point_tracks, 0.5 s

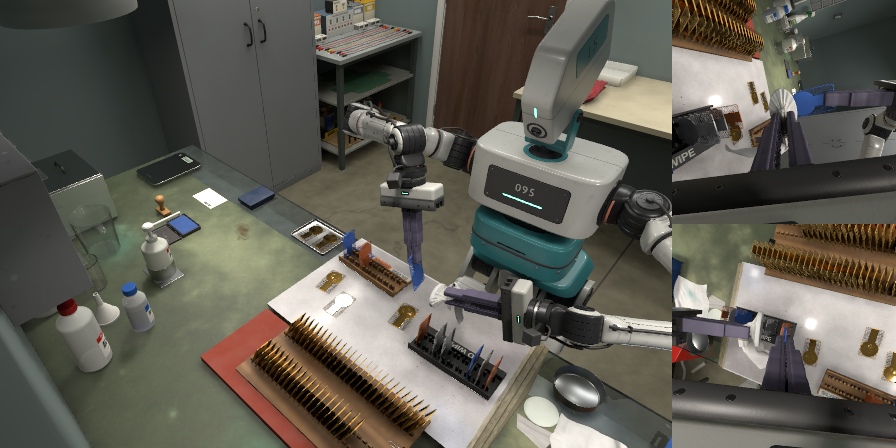R 174 72 1014, 11 94 32, -78 -12 61, 1. L 252 158 1005, -78 -12 62, -18 -90 -40, 10. Base. Camera 942, -3 -80 -60
0: (410.7, 203.7, 0.976)
1: (417.8, 256.4, 1.008)
2: (409.4, 254.9, 1.021)
10: (505.5, 307.8, 0.931)
11: (449.7, 289.5, 0.999)
12: (450.8, 300.8, 1.011)
base: (0.000, 0.000, 0.000)

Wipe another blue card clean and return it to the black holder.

0: (410.3, 203.6, 0.977)
1: (417.6, 256.3, 1.008)
2: (409.6, 254.9, 1.021)
10: (544.8, 341.6, 0.866)
11: (482.4, 321.3, 0.936)
12: (482.9, 329.2, 0.944)
